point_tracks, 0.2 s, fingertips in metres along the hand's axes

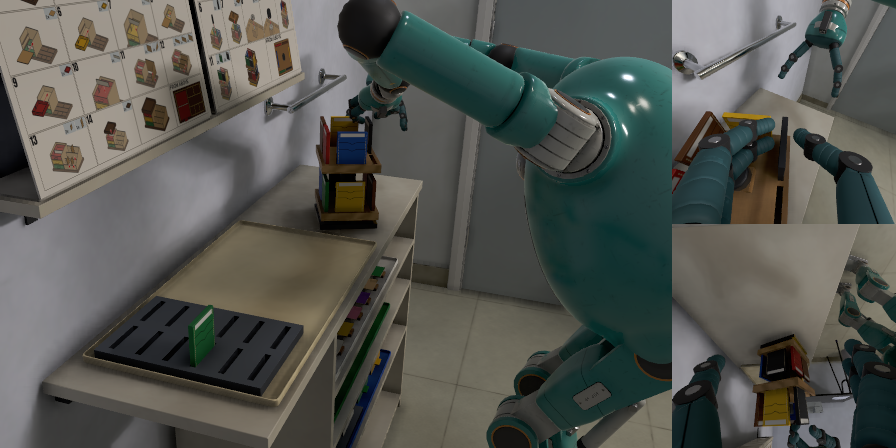R 102 -263 1709, -19 97 -17, 95 14 -27, 126, tips 0 -75 146, 12 74 147, -12 74 147. L 76 -244 1496, -15 17 97, 99 -3 15, 20, tips 0 19 146, 12 -18 147, -12 -18 147. Base. Camera 611, 3 -92 -40
0: (383.2, 76.3, 1.729)
1: (347.4, 117.1, 1.728)
2: (402.9, 122.8, 1.689)
3 thumb: (0.000, -0.075, 0.146)
4 index: (0.012, 0.074, 0.147)
5 middle: (-0.012, 0.074, 0.147)
10: (380.2, 94.6, 1.379)
11: (377.5, 113.6, 1.499)
12: (360.1, 113.8, 1.493)
13 thumb: (0.000, 0.019, 0.146)
14 index: (0.012, -0.018, 0.147)
15 middle: (-0.012, -0.018, 0.147)
base: (0.000, 0.000, 0.000)

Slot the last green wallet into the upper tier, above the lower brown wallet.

0: (383.3, 76.1, 1.729)
1: (347.4, 117.0, 1.728)
2: (402.9, 122.8, 1.689)
10: (377.0, 83.0, 1.365)
11: (373.1, 103.0, 1.485)
12: (355.7, 104.0, 1.478)
14 index: (0.012, -0.017, 0.147)
